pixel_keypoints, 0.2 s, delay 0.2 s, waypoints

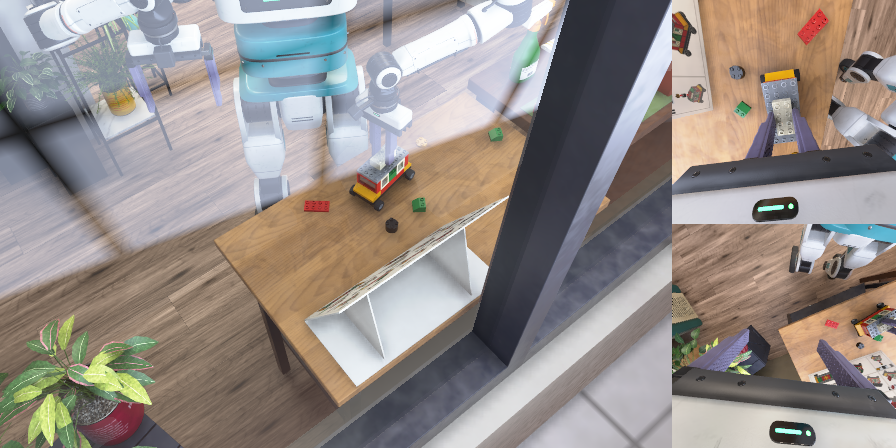R -313 -254 1251, 5 59 81, 99 -10 1, 128. L 115 -168 1479, 5 60 80, -75 -50 42, 30. Base. Camera 1215, -5 -59 -81

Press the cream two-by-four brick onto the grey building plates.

R333246500 L546350509540397508552408510 B500500500
